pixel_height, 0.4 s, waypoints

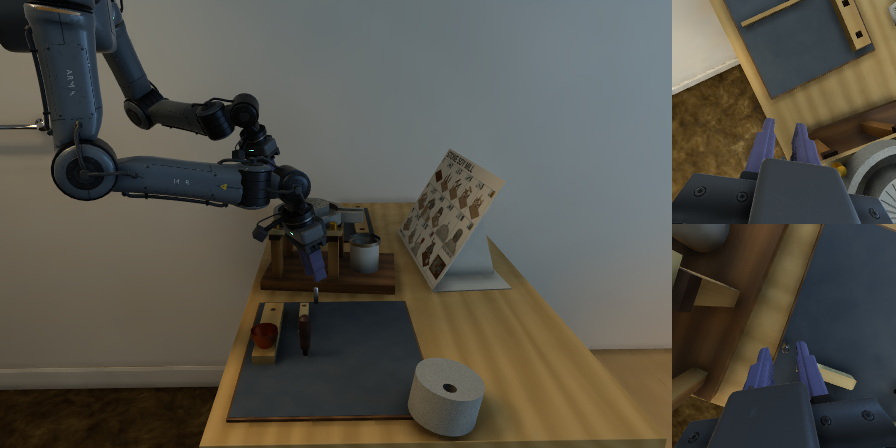R -49 442 987, 22 97 13, 51 0 -86, 29. L -184 317 1330, 22 92 32, 82 1 -57, 23. Base. Camera 528, 0 32 95, 100 1 0

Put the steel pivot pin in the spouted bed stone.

R314287045 L269178211 B500500500
